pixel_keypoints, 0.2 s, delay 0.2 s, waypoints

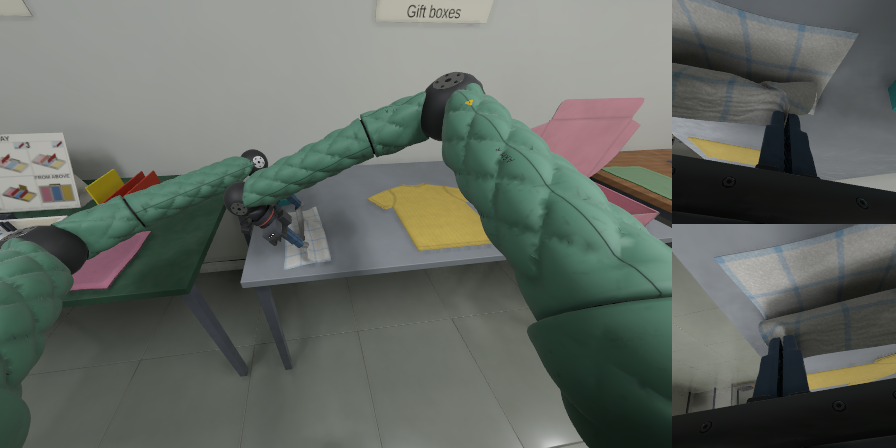R -114 57 687, 58 57 58, -17 -61 77, 2. L -148 -80 856, 58 57 58, -16 -62 77, 3. Base. Camera 547, 0 -78 -63

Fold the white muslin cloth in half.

R427503518458536518458531508 L433445514458470516458478506 B500501501
